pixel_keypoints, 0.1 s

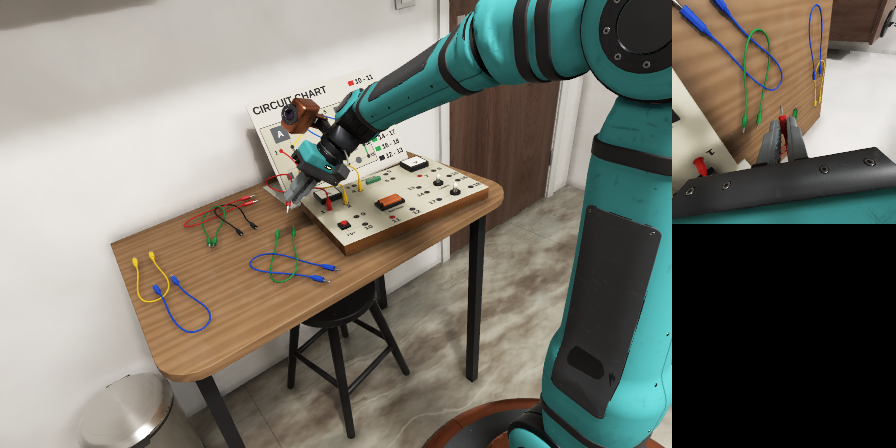R -93 -60 891, -64 68 37, -67 -24 -70, 10. Base. Camera 1298, -15 -84 -52

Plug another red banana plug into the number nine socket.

R516392503482447510477447515
